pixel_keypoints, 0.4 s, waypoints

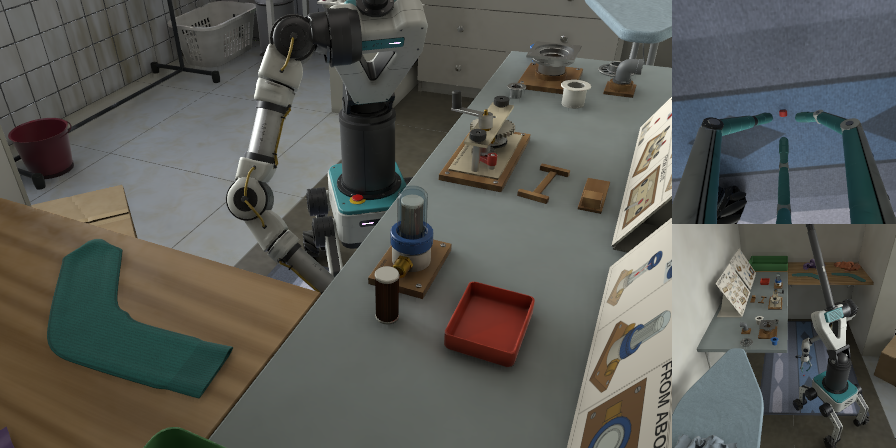R 88 405 1694, 5 83 56, -89 29 -35, 40, tips 0 -26 199, 23 13 199, -23 13 199. Base. Camera 1377, -5 -83 -56

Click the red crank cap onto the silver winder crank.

R530683508540733496522725519t500500500i500500500m500500500 B500500500
